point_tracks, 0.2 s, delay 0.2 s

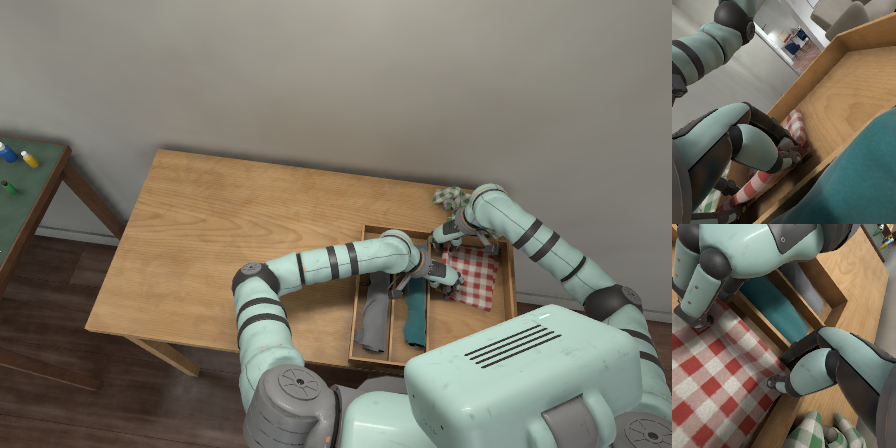R 272 61 1055, 27 49 83, -95 2 30, 6, tips 13 30 105, 17 48 105, 3 49 105. L 258 152 1006, 29 49 83, -95 2 32, 6, tips 13 -30 105, 18 -49 106, 3 -48 105. Base. Camera 985, 3 -47 -88
0: (443.2, 224.2, 0.955)
1: (451.8, 248.0, 1.051)
2: (440.8, 248.1, 1.059)
3: (0.013, 0.030, 0.105)
4: (0.017, 0.048, 0.105)
5: (0.003, 0.049, 0.105)
10: (441.7, 267.4, 0.907)
11: (440.3, 287.9, 1.010)
12: (451.7, 288.2, 1.002)
13: (0.013, -0.030, 0.105)
14: (0.018, -0.049, 0.106)
15: (0.003, -0.048, 0.105)
base: (0.000, 0.000, 0.000)

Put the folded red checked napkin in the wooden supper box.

0: (442.9, 223.8, 0.954)
1: (453.9, 247.6, 1.048)
2: (438.2, 247.7, 1.059)
3: (0.013, 0.024, 0.104)
4: (0.017, 0.054, 0.105)
5: (0.004, 0.055, 0.105)
10: (441.2, 266.9, 0.906)
11: (437.4, 287.3, 1.011)
12: (453.7, 287.7, 0.999)
13: (0.013, -0.024, 0.105)
14: (0.018, -0.054, 0.105)
15: (0.003, -0.055, 0.105)
